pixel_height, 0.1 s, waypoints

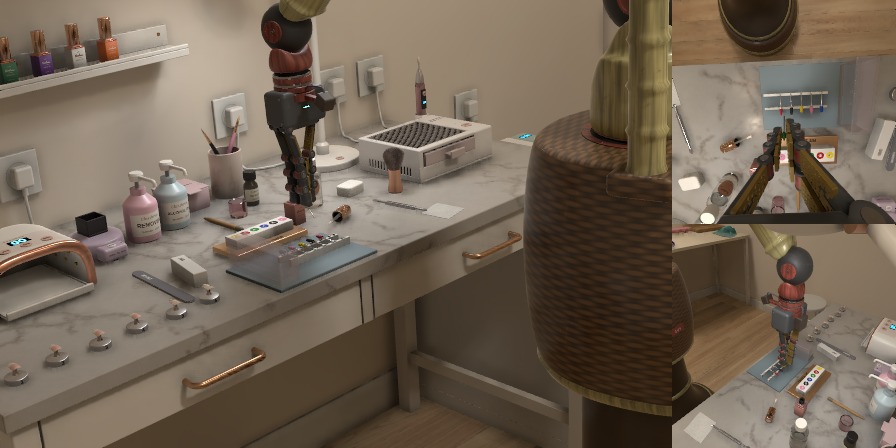R -96 580 1783, 2 100 -2, -73 0 -68, 6. Camera 676, -3 34 94, 100 7 0

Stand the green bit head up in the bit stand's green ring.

R285187106517499523501
